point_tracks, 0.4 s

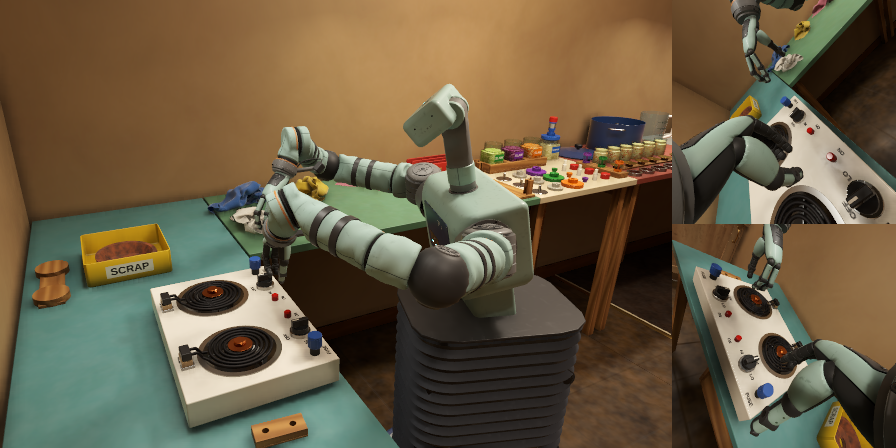R -150 -10 1254, -1 93 37, -60 29 -74, 79, tips 12 -6 104, 20 85 106, 5 86 105. L -119 102 1032, -1 93 37, 49 33 -81, 22, tips 13 -22 104, 17 -57 106, 3 -57 106. Base. Camera 663, 1 -93 -37
0: (272.3, 172.1, 1.209)
1: (287.8, 213.2, 1.291)
2: (260.1, 224.8, 1.217)
3: (0.012, -0.006, 0.104)
4: (0.020, 0.085, 0.106)
5: (0.005, 0.086, 0.105)
10: (274.5, 218.3, 0.988)
11: (280.8, 277.4, 1.015)
12: (272.6, 268.9, 1.049)
13: (0.013, -0.022, 0.104)
14: (0.017, -0.057, 0.106)
15: (0.003, -0.057, 0.106)
base: (0.000, 0.000, 0.000)

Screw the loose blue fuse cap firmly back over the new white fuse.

done
